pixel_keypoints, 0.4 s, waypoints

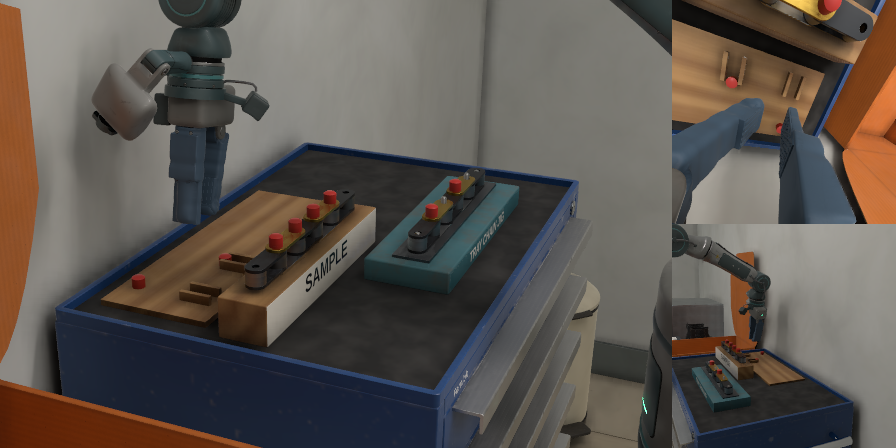R -171 -13 1241, -8 98 18, -37 14 -92, 24. Base. Camera 558, 1 -93 -38

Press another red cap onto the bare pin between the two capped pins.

R306399501310546502291556502 B500500500
